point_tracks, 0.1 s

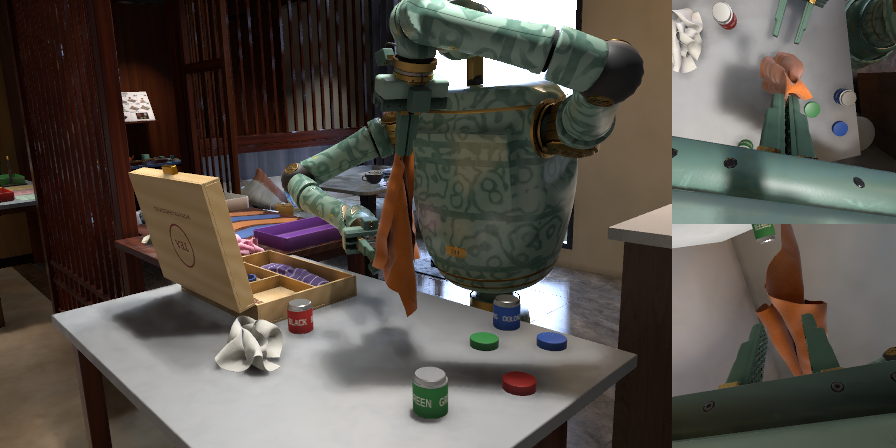R 91 56 1106, 19 26 -95, 98 -10 17, 35. L 115 -130 954, -6 86 51, 96 -9 26, 2. Base. Camera 437, -5 -98 -21
0: (366.0, 234.4, 1.219)
1: (367.6, 252.7, 1.101)
2: (394.5, 249.7, 1.110)
10: (411.7, 76.6, 0.893)
11: (408.8, 146.2, 0.957)
12: (396.8, 146.9, 0.952)
base: (0.000, 0.000, 0.000)

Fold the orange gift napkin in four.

10: (415.8, 76.1, 0.894)
11: (409.6, 145.6, 0.958)
12: (397.2, 146.4, 0.949)
